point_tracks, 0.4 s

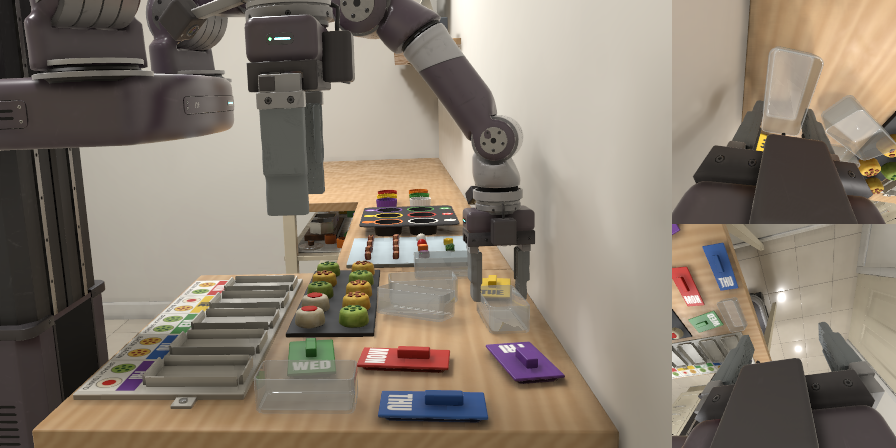R -29 -28 523, 4 98 18, -9 19 -98, 94. L 239 99 1003, 5 98 18, -100 4 3, 55. Base. Camera 330, -4 -98 -18
0: (288.8, 25.4, 0.501)
1: (306.8, 177.9, 0.579)
2: (285.6, 198.1, 0.467)
10: (496.9, 209.6, 0.981)
11: (471.7, 290.8, 1.004)
12: (522.9, 288.7, 1.002)
base: (0.000, 0.000, 0.000)

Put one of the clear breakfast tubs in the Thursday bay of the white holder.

0: (290.8, 25.8, 0.501)
1: (308.5, 178.2, 0.579)
2: (287.7, 198.5, 0.467)
10: (496.1, 186.2, 0.975)
11: (472.1, 268.5, 0.997)
12: (521.2, 266.4, 0.995)
